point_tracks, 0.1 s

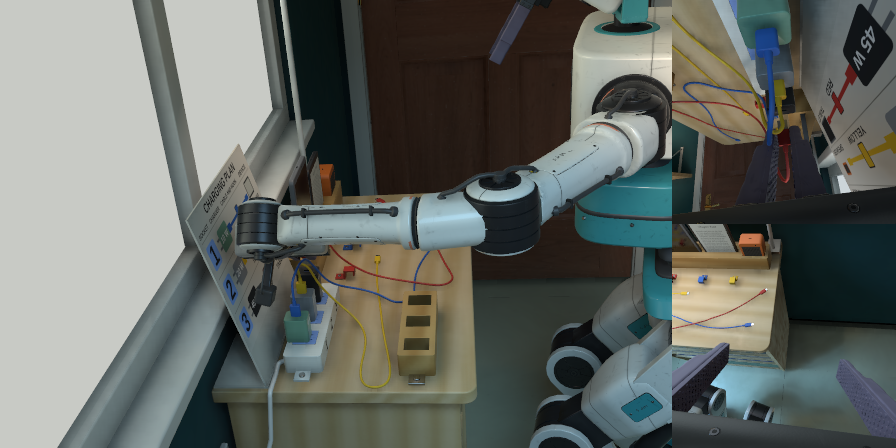R 335 -354 1621, -42 84 35, 18 -30 94, 128. L -52 45 1248, 17 16 97, -99 5 16, 15. Camera 709, -10 -89 -44
0: (525.6, -1.4, 1.579)
1: (496.6, 56.1, 1.552)
2: (495.8, 49.4, 1.691)
10: (285.3, 240.5, 1.131)
11: (292.0, 251.4, 1.250)
12: (313.2, 250.5, 1.245)

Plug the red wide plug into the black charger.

0: (525.9, -1.5, 1.580)
1: (496.8, 56.0, 1.552)
2: (496.0, 49.4, 1.691)
10: (288.3, 217.5, 1.133)
11: (298.5, 240.3, 1.248)
12: (310.8, 239.4, 1.245)
